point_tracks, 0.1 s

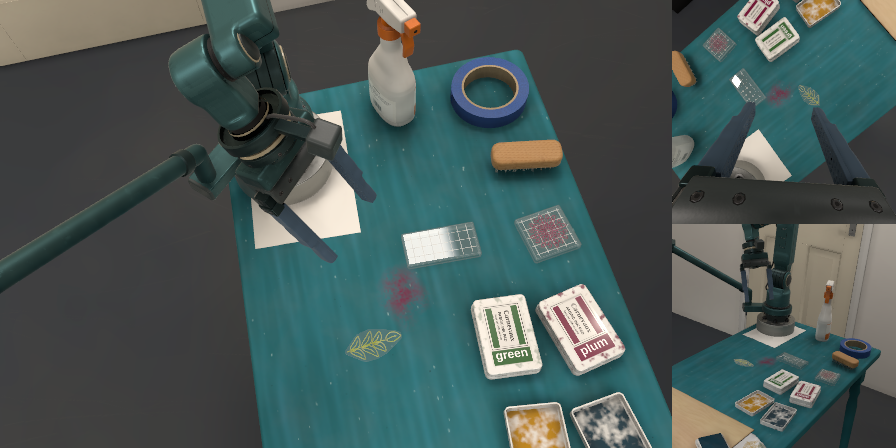R 9 -3 715, 50 53 68, -54 81 -24, 67. Camera 841, -9 -45 -89
0: (280.0, 151.5, 0.634)
1: (365.7, 187.5, 0.726)
2: (321.4, 254.5, 0.705)

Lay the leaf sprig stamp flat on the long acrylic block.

0: (283.7, 215.6, 0.658)
1: (361.1, 220.8, 0.758)
2: (340.6, 292.0, 0.738)
